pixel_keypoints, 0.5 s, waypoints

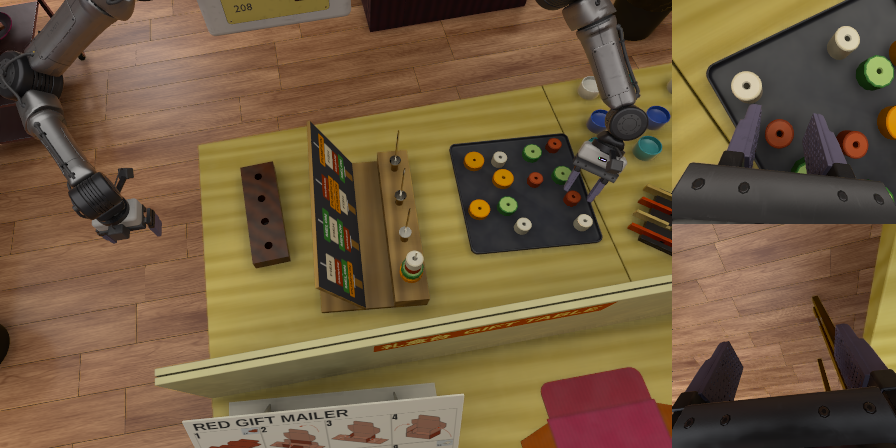R -466 16 1075, 5 41 91, 99 -16 1, 94. L 571 -79 1083, -33 82 47, -83 -48 27, 45. Base. Camera 1047, -5 -41 -91

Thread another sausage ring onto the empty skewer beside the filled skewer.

R274474500 L767387519725447517749464519 B500500500
